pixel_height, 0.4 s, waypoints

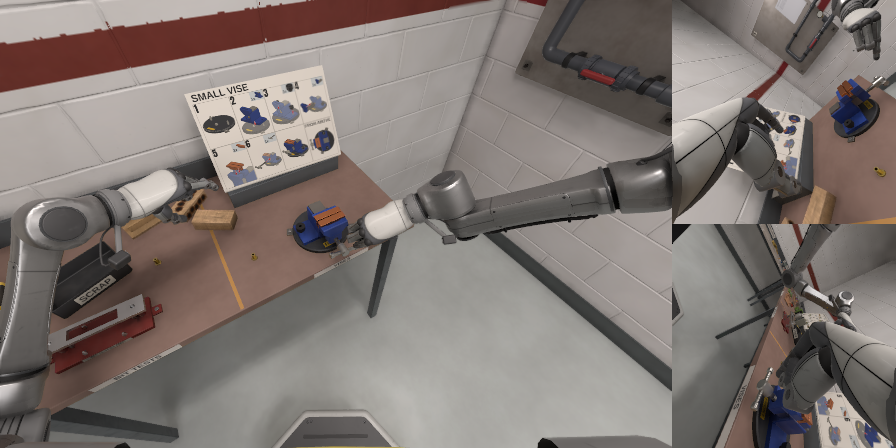R 55 540 395, -42 86 29, -83 -24 -50, 0, tips 23 49 88, 18 54 135, 7 47 81, -11 43 73. L -301 436 427, 12 83 54, -67 47 -58, 55, tips 11 -2 134, 17 -100 135, 6 -47 80, -11 -43 71. Base. Camera 660, 0 76 65, 100 0 0

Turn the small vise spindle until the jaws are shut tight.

R357245113512504509500t500498499i500497499m500500500r500500499 L197202224500500500501t500500500m500500500r500500500 B500500500
